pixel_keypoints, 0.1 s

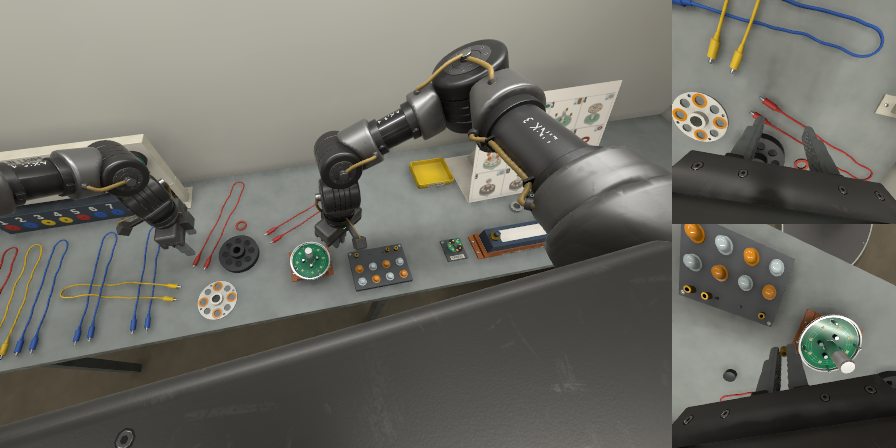R 6 44 738, 0 50 87, -71 61 -35, 10. L -387 46 750, 0 50 87, -19 -85 49, 53. Base. Head -15 60. Camera 1544, 0 -50 -87

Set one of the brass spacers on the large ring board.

R479486503484517501479526504 L331489500355507500354543500 B500500500
